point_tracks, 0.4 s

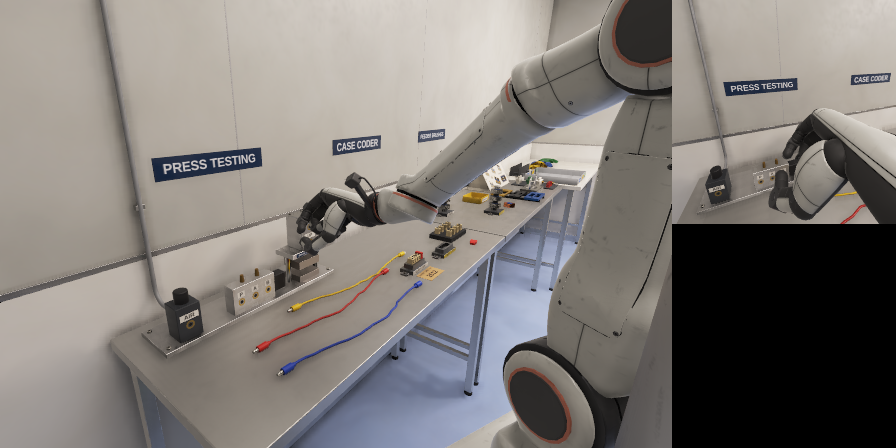R -83 33 804, -71 65 27, -23 -58 78, 12, tips 24 40 154, 26 85 154, 9 62 103, -14 57 92, -30 56 83. Base. Camera 529, -1 -95 -30
0: (336.4, 202.6, 0.772)
1: (299.5, 242.1, 0.791)
2: (297.4, 233.5, 0.816)
3: (0.024, 0.040, 0.154)
4: (0.026, 0.085, 0.154)
5: (0.009, 0.062, 0.103)
6: (-0.014, 0.057, 0.092)
7: (-0.030, 0.056, 0.083)
base: (0.000, 0.000, 0.000)

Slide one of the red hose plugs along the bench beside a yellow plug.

0: (319.7, 235.4, 0.816)
1: (292.0, 280.5, 0.814)
2: (286.9, 272.8, 0.840)
3: (0.025, 0.042, 0.154)
4: (0.025, 0.092, 0.156)
5: (0.009, 0.062, 0.106)
6: (-0.014, 0.057, 0.094)
7: (-0.030, 0.056, 0.084)
